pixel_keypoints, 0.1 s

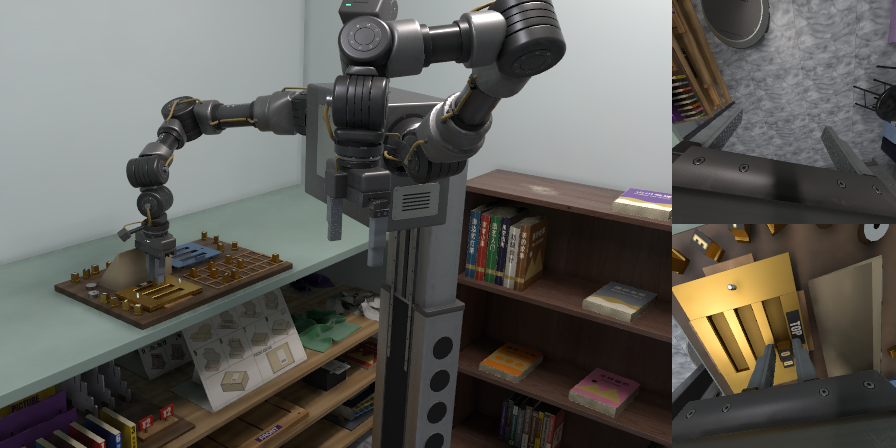R -471 139 1868, -8 94 33, -78 -26 57, 25. L 27 30 1052, -4 95 30, 47 28 -84, 110. Base. Camera 762, 4 -95 -30

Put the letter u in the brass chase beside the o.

R319496495325564495314557495 L521410500 B500500500
